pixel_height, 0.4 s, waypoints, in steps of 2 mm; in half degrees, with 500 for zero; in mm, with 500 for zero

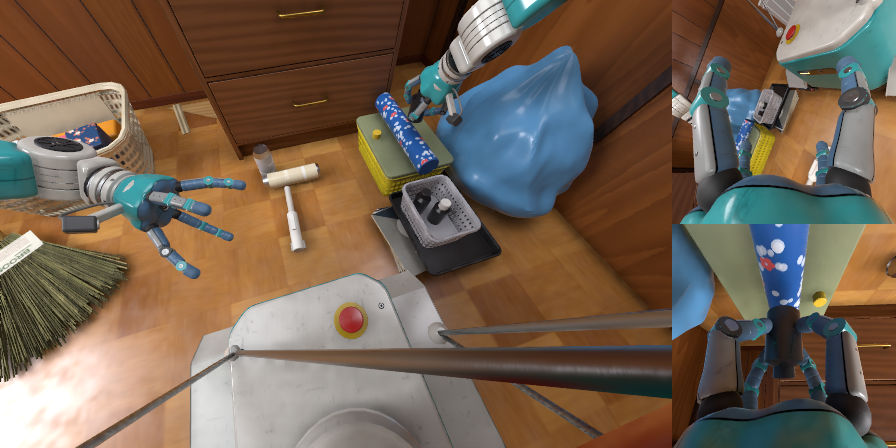R 206 341 529, -13 87 47, -84 -35 41, 37, tips 0 -26 122, 26 0 122, 0 25 121, -25 0 122. L -179 295 164, 92 29 -25, -30 14 -94, 126, tips 0 73 123, 73 0 123, 0 -73 123, -73 0 123. Camera 576, 0 87 49, 100 0 0

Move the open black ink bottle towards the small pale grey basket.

R400130105500512501485t500506498i489500496m500491496r511500496 L216224141
